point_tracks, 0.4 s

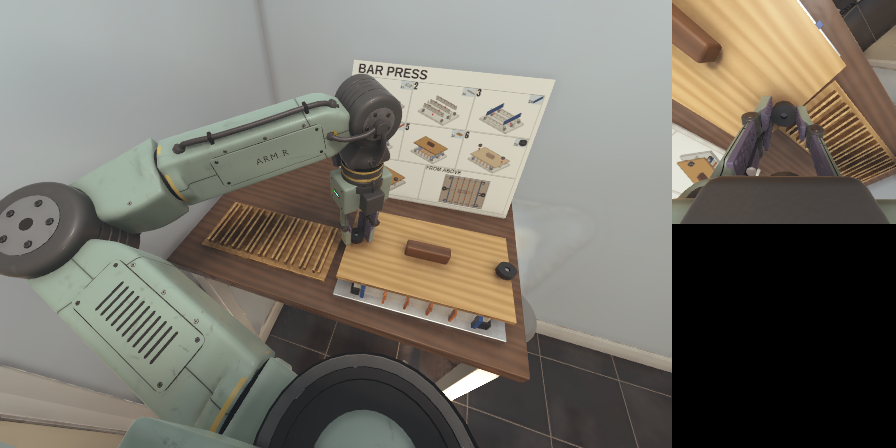R 39 16 537, 0 64 77, -90 34 -28, 29. Base. Head 14 50. Camera 1344, 0 -65 -76
0: (359.3, 184.7, 0.445)
1: (366.3, 226.7, 0.544)
2: (344.1, 235.5, 0.530)
base: (0.000, 0.000, 0.000)
head: (0.239, 0.865)

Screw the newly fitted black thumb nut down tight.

0: (359.0, 184.5, 0.445)
1: (365.7, 235.1, 0.530)
2: (345.2, 227.2, 0.543)
